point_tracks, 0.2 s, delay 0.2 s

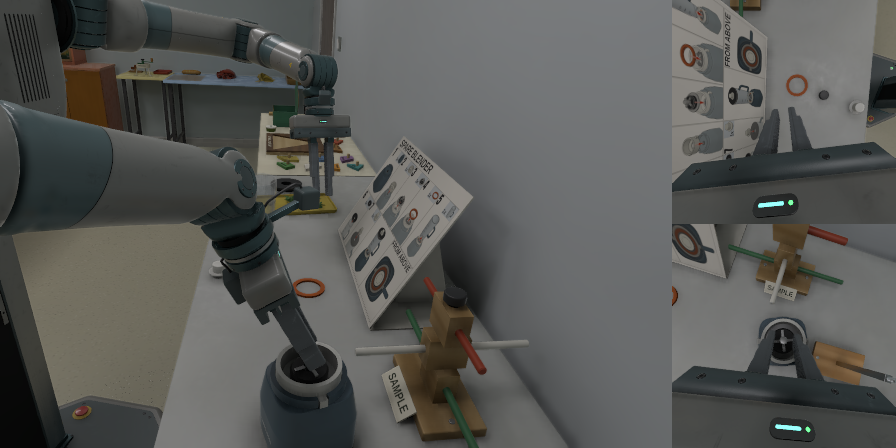R -35 165 586, 35 79 50, 29 42 -86, 33. L -30 -75 993, 3 99 15, -95 8 -31, 18. Base. Camera 550, 6 -91 -42
0: (270.4, 281.8, 0.526)
1: (304.1, 334.1, 0.609)
2: (313.5, 360.5, 0.563)
10: (319.5, 135.9, 0.974)
11: (313.6, 190.4, 0.987)
12: (329.6, 189.4, 0.998)
base: (0.000, 0.000, 0.000)

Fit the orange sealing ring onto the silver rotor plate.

0: (233.5, 262.5, 0.458)
1: (273.5, 318.2, 0.550)
2: (289.6, 351.5, 0.497)
10: (313.5, 176.6, 0.940)
11: (305.3, 230.5, 0.970)
12: (321.1, 228.5, 0.985)
